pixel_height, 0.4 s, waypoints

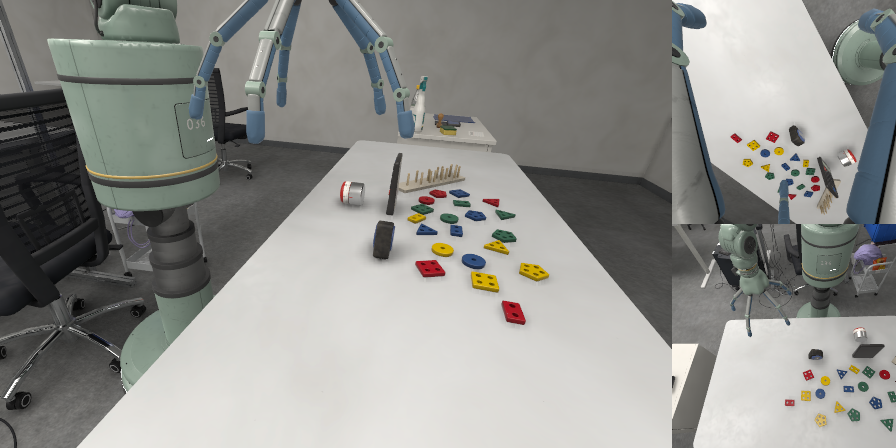R -33 77 407, 0 100 0, 25 0 97, 182, tips 0 -128 172, 120 -39 175, 75 103 175, -75 103 175, -120 -39 175. Camera 365, 2 45 89, 100 -4 0

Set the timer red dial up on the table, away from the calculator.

R308127284499514499500t500508506i494502503m496495503r504495503l506502503
